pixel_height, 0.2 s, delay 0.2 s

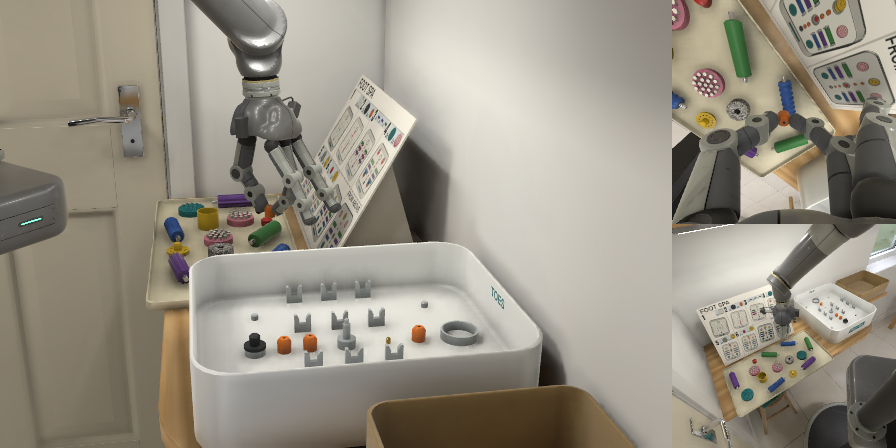R -109 425 1296, 5 100 -2, 84 -5 -53, 12, tips 0 -19 176, 30 106 172, 0 16 178, -30 98 176. Base. Camera 539, 0 34 94, 100 0 0

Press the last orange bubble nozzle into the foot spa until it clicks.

R280207141499457501488t500511496i500501499m500484494r500500500 B500500500
